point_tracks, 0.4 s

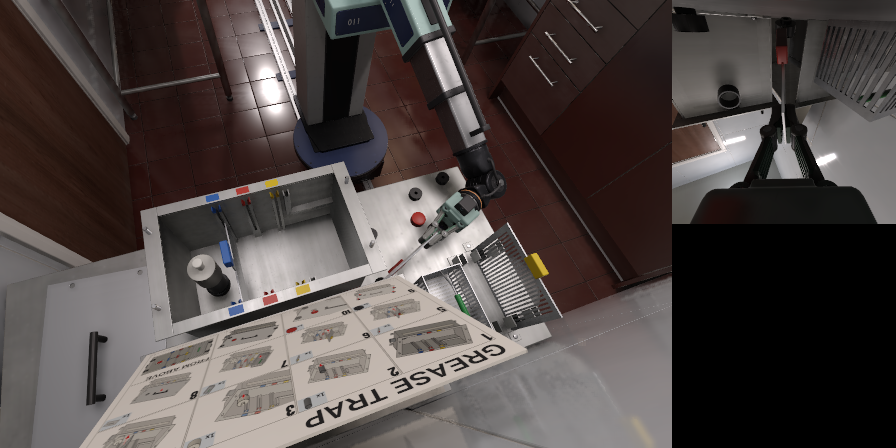R 199 34 742, -73 55 -41, 66 73 -18, 2. Camera 767, 6 -42 -91
0: (459.0, 209.1, 0.791)
1: (423.4, 234.9, 0.744)
2: (430.7, 242.5, 0.740)

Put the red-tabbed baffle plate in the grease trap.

0: (466.2, 202.8, 0.801)
1: (432.1, 227.9, 0.753)
2: (438.6, 234.6, 0.749)
